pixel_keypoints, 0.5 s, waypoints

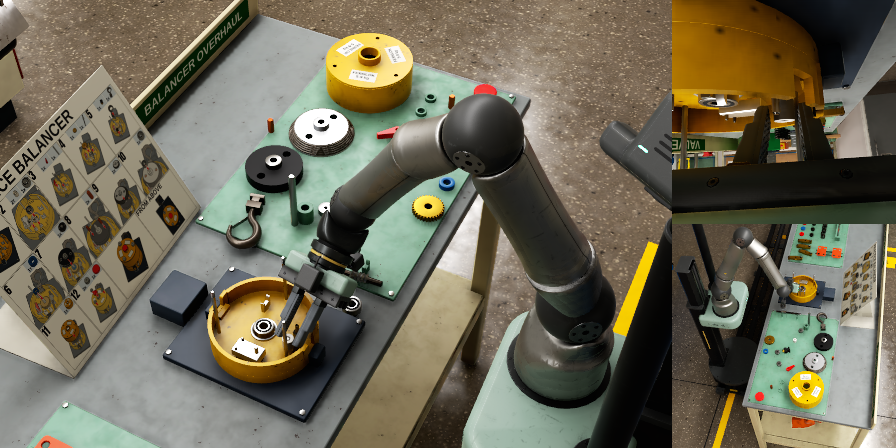R -71 173 1529, -44 89 4, 82 42 -40, 24. Camera 2236, -1 -67 -74

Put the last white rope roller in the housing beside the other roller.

R491540485445633487469654487
